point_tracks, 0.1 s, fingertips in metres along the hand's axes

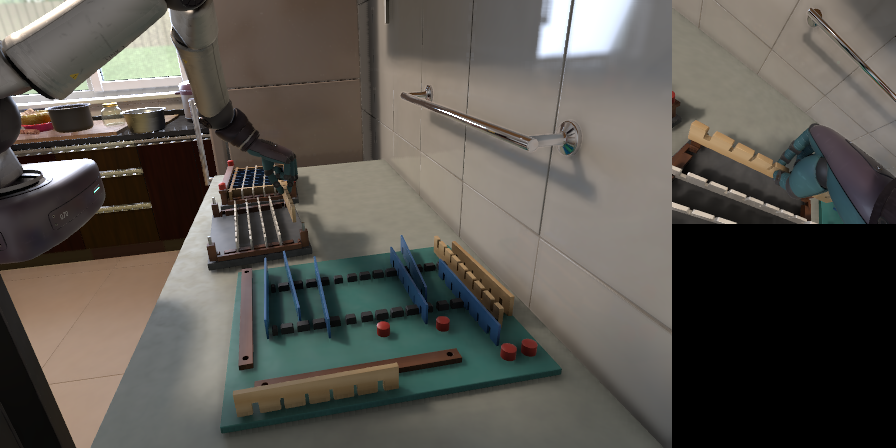R -124 -87 1024, 14 90 41, 98 -18 5, 0, tips 15 37 124, 17 55 126, 7 44 69, -10 40 62, -20 38 57. Base. Camera 437, -6 -92 -40
0: (274.1, 139.0, 0.975)
1: (280.1, 188.1, 1.023)
2: (288.2, 186.6, 1.024)
3 thumb: (0.015, 0.037, 0.124)
4 index: (0.017, 0.055, 0.126)
5 middle: (0.007, 0.044, 0.069)
6 ring: (-0.010, 0.040, 0.062)
7 little: (-0.020, 0.038, 0.057)
base: (0.000, 0.000, 0.000)

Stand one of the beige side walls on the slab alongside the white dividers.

0: (274.0, 141.8, 0.978)
1: (280.1, 190.7, 1.026)
2: (288.2, 189.2, 1.027)
3 thumb: (0.016, 0.047, 0.121)
4 index: (0.018, 0.045, 0.123)
5 middle: (0.006, 0.044, 0.069)
7 little: (-0.019, 0.038, 0.057)
